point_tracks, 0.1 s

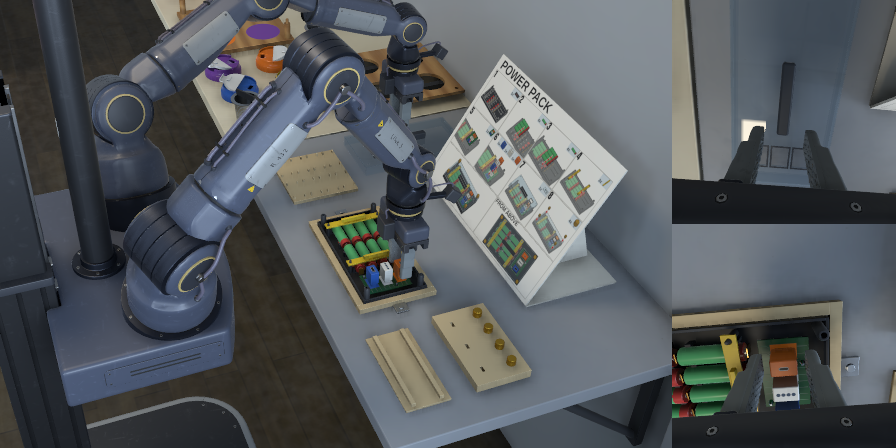R 117 72 1716, -2 78 62, 36 59 -73, 38. L 135 -222 2016, -2 78 62, 36 59 -72, 36. Base. Camera 1169, 2 -78 -63
0: (403.8, 210.3, 1.641)
1: (393.0, 252.8, 1.737)
2: (406.0, 272.6, 1.695)
10: (401.8, 68.9, 1.941)
11: (403.6, 125.3, 1.996)
12: (392.8, 112.0, 2.036)
base: (0.000, 0.000, 0.000)

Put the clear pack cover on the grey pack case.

0: (404.9, 202.9, 1.631)
1: (395.0, 247.8, 1.723)
2: (405.9, 264.1, 1.688)
10: (405.8, 72.3, 1.950)
11: (407.4, 128.4, 2.005)
12: (396.6, 115.0, 2.046)
